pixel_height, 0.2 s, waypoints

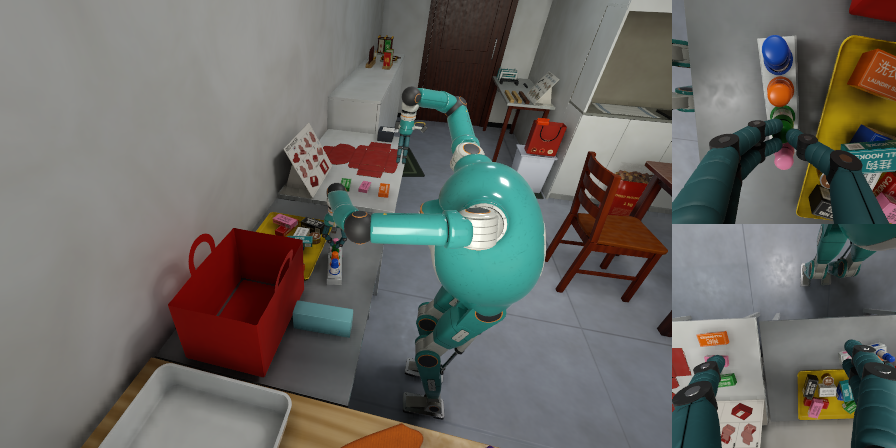R 299 593 1402, 0 100 0, -24 0 -97, 126, tips 0 -75 146, 12 74 147, -12 74 147. L 21 869 1126, 0 100 1, -99 0 15, 3, tips 0 11 146, 12 -10 147, -12 -9 146. Base. Camera 986, 2 57 82, 100 -3 0

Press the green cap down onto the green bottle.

R401152392500500500500m500500500 L334245102500500500501t500500500i500500500m500499501 B500500500
